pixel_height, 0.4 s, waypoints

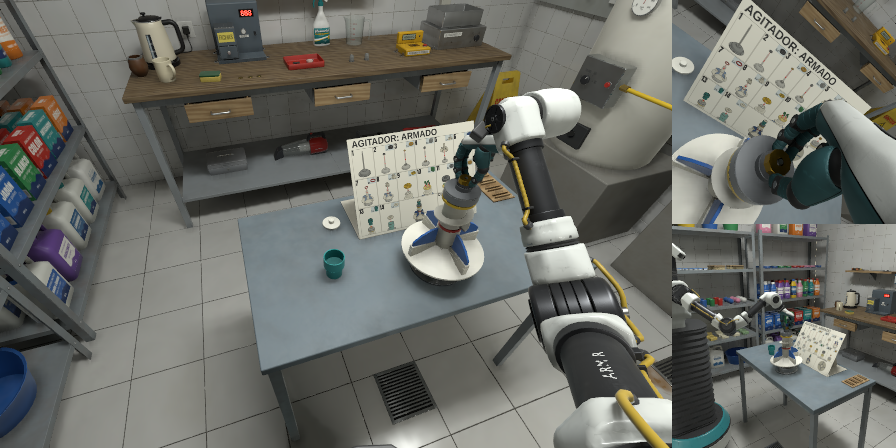R 297 427 591, 0 100 0, -28 0 96, 19, tips 12 29 124, 23 65 125, 6 62 125, -10 40 63, -21 39 57. Base. Head -18 42. Camera 733, 0 70 72, 100 -1 0

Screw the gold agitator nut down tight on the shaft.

R465176307500603500485t507523493i498488496m500490496r500501495l500500496 B500500500
